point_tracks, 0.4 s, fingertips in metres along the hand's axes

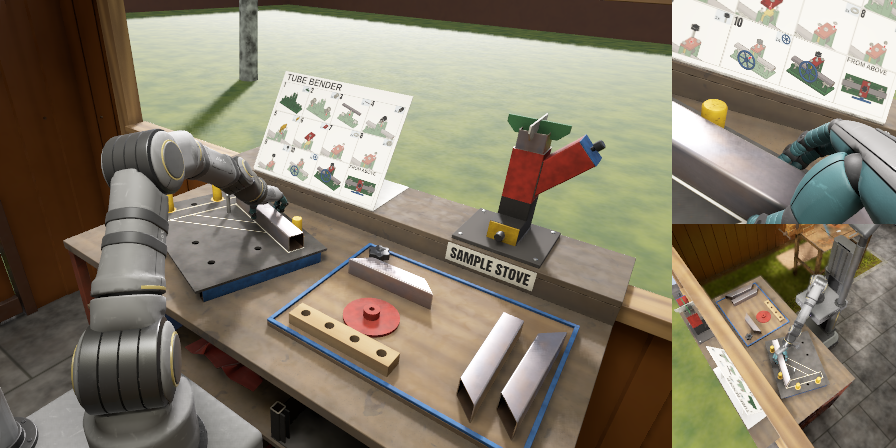R -174 -29 1153, -25 59 77, 82 -30 49, 47, tips 13 10 104, 18 69 105, 4 69 105. Base. Camera 604, 4 -87 -48
0: (271.2, 179.1, 1.061)
1: (251.8, 215.3, 1.136)
2: (276.0, 207.5, 1.169)
3 thumb: (0.013, 0.010, 0.104)
4 index: (0.018, 0.069, 0.105)
5 middle: (0.004, 0.069, 0.105)
base: (0.000, 0.000, 0.000)

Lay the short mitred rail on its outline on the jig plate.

0: (272.4, 175.4, 1.050)
1: (252.8, 212.1, 1.126)
2: (277.1, 204.4, 1.159)
4 index: (0.018, 0.068, 0.105)
